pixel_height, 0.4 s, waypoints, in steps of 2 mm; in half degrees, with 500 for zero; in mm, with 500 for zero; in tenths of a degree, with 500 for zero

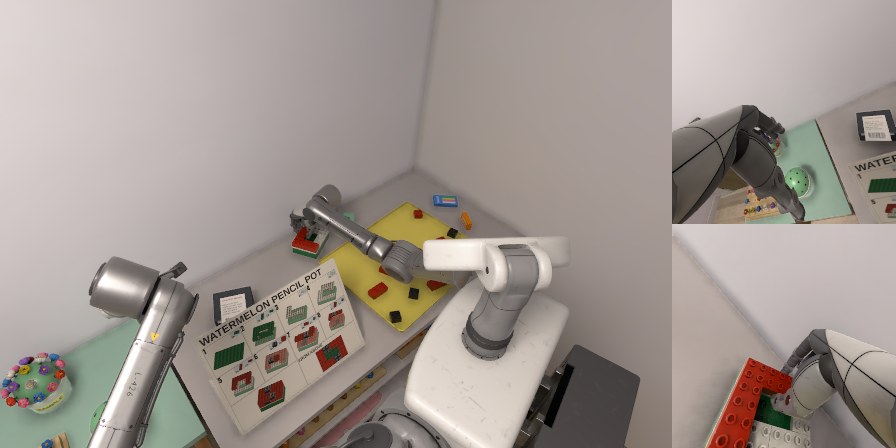R -137 1068 1102, 1 100 0, -85 1 53, 15, tips 15 27 134, 18 68 134, 7 48 68, -12 47 60. L -390 675 455, 0 100 0, 79 0 -62, 104, tips 9 10 133, 25 -112 135, 6 -113 135, -11 -113 131. Base. Camera 1913, -1 68 73, 100 1 0

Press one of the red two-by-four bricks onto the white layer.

R302232423499502499501t500499500i499500500m500500500r500500500 L138319619 B500500500
